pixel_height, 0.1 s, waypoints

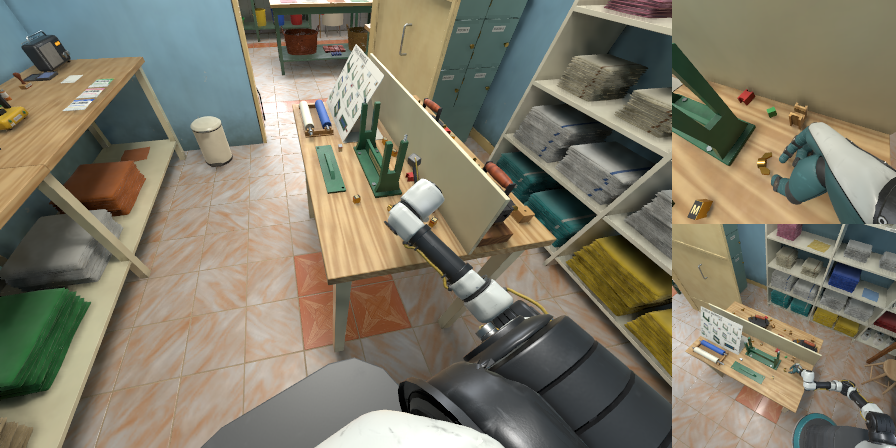R 205 560 557, -44 76 48, 89 30 34, 10, tips 15 29 124, 15 63 125, 6 44 74, -10 40 66, -22 39 60. Base. Head -29 47. Camera 613, 1 75 66, 100 -1 0

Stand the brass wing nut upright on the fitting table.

R396208042500500499499t500500500i500501500m500500501r500500500l500500500 B500500500 E501500
